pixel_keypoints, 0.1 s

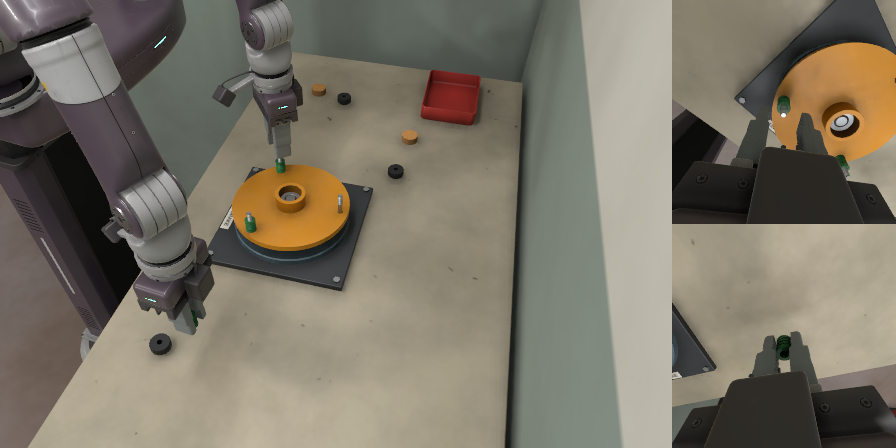R -201 128 750, 0 68 73, -34 69 -64, 17. L -103 -145 984, 0 69 72, 39 67 -64, 34. Base. Camera 737, 0 -69 -73

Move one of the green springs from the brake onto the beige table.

R310610493336678485327696500 L436292500447392500437366500 B500500500
